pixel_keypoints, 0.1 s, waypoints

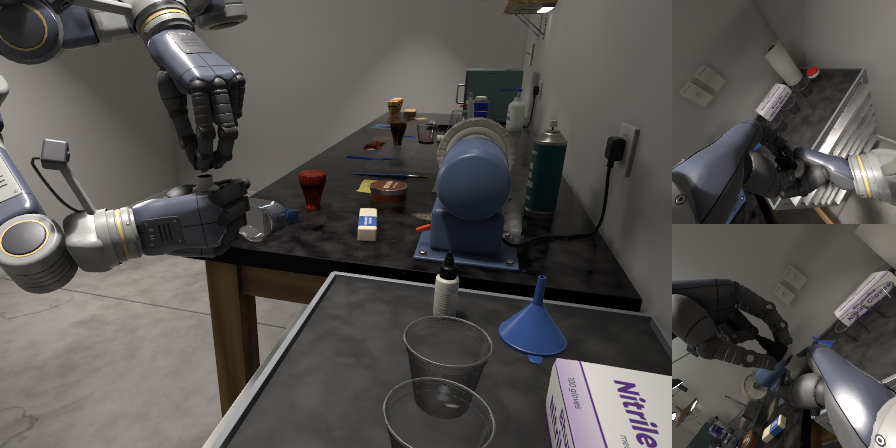R -121 -47 592, 50 -38 78, 86 11 -50, 0, tips 21 55 116, 20 40 74, 5 36 71, -10 33 67, -19 27 79. L -153 -77 523, 3 94 35, -75 -21 62, 15, tips 14 -33 124, 24 -62 125, 6 -63 125, -10 -43 56, -22 -42 51. Camera 342, 0 -94 -35

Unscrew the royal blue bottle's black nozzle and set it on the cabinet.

R333497499400443499412446499t500505497i500498496m500501496r499502498l501500500 L350226498361393491372397508t502481493i498510497m500509496r500500500l501501501
